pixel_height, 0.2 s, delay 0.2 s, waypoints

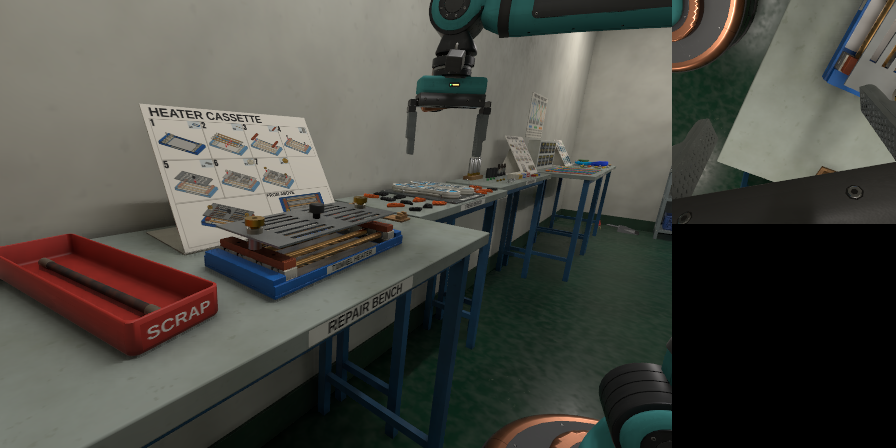R 198 15 631, 0 100 0, -100 0 4, 110. Camera 217, 1 25 97, 100 -3 0

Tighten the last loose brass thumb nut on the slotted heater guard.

done
